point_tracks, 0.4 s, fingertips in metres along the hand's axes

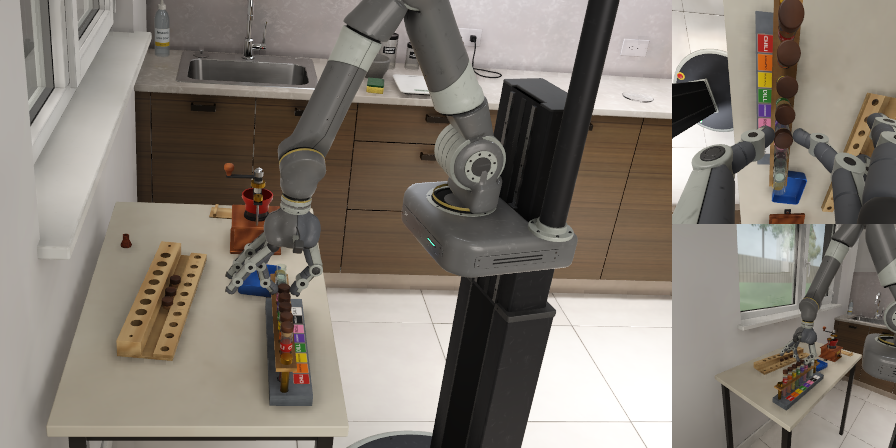R -106 126 1707, -15 89 42, -98 -8 -16, 23, tips 0 -24 176, 30 109 168, 0 22 178, -30 110 168. Base. Camera 1059, 9 -89 -45
0: (290.7, 232.2, 1.656)
1: (293.9, 284.6, 1.710)
2: (273.2, 283.2, 1.703)
3 thumb: (0.000, -0.024, 0.176)
4 index: (0.030, 0.109, 0.168)
5 middle: (0.000, 0.022, 0.178)
6 ring: (-0.030, 0.110, 0.168)
base: (0.000, 0.000, 0.000)

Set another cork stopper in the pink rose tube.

0: (290.6, 231.5, 1.656)
1: (295.7, 284.1, 1.711)
2: (271.0, 282.3, 1.702)
3 thumb: (0.000, -0.028, 0.176)
4 index: (0.030, 0.122, 0.159)
5 middle: (0.000, 0.026, 0.179)
6 ring: (-0.030, 0.122, 0.159)
